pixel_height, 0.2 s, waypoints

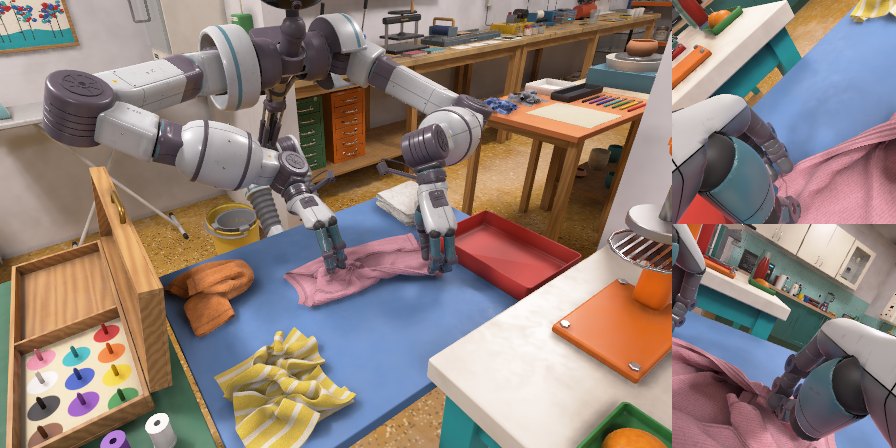R -27 545 740, 26 88 -39, 25 -45 -86, 0, tips 21 60 149, 34 63 153, 5 68 154. L 187 552 750, 0 100 0, -24 0 97, 28, tips 21 -34 154, 30 -82 155, 6 -82 155. Base. Camera 585, -2 51 86, 100 5 0

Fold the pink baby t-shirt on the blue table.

R334262041500500500500t505522488i495484492m501489495 L429259032500500500509t501505500i500496500m500495500 B500500500
